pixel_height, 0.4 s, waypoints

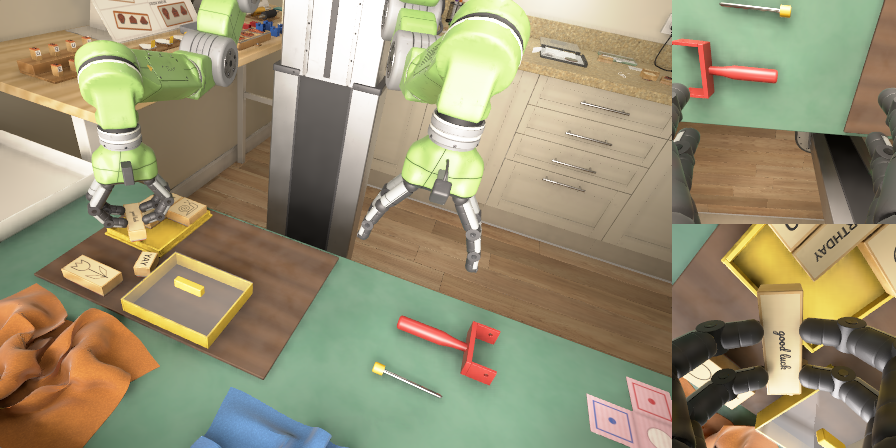R -290 484 600, -1 100 0, 89 1 45, 21, tips 18 -20 130, 18 18 130, -18 18 131, -18 -19 131. L 163 345 452, 0 100 0, -95 0 30, 126, tips 18 74 147, 18 -74 147, -18 -74 147, -18 74 147. Base. Camera 553, 8 59 80, 99 -14 0

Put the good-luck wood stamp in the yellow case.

R160214066500583500485t500504498i500493497m500493497r500508496 L418238208500500500500 B500500500
